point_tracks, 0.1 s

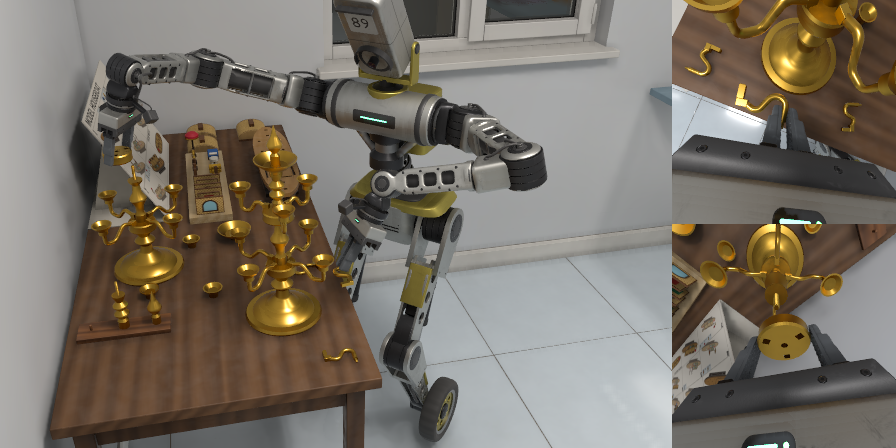R -507 -164 1612, -24 81 54, -27 48 -84, 67. L 17 90 1564, -46 85 26, -39 -46 80, 9. Base. Camera 1743, -1 -87 -50
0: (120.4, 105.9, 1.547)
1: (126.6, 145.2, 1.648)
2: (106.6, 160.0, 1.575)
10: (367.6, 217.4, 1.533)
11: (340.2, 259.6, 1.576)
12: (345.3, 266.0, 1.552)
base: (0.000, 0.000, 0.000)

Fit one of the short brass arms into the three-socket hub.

0: (120.7, 105.0, 1.546)
1: (125.7, 145.1, 1.643)
2: (108.0, 158.1, 1.579)
10: (367.9, 217.2, 1.533)
11: (341.1, 260.3, 1.572)
12: (344.7, 264.8, 1.556)
